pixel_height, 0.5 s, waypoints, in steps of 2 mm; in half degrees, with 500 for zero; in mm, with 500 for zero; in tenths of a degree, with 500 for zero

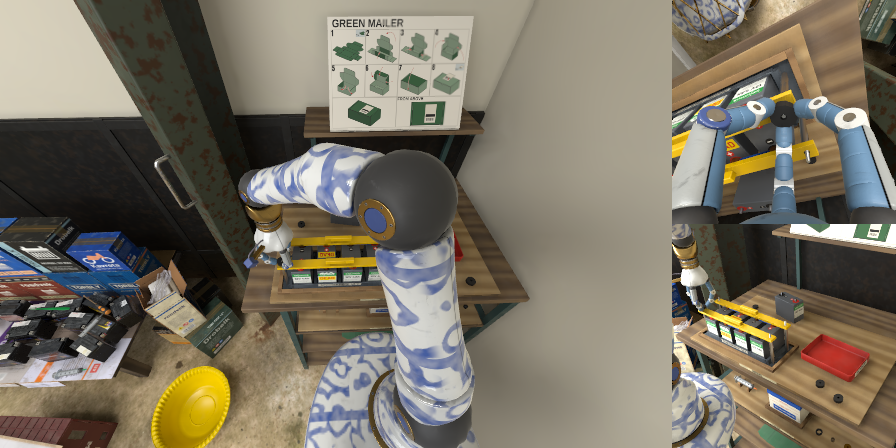R -149 557 370, 1 100 0, -62 1 78, 21, tips 0 -18 146, 15 11 146, -16 9 145. Base. Camera 1548, 0 74 67, 100 0 0

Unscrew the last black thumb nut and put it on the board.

R281259496499369501485t500514493i486487491m515492492 B500500500
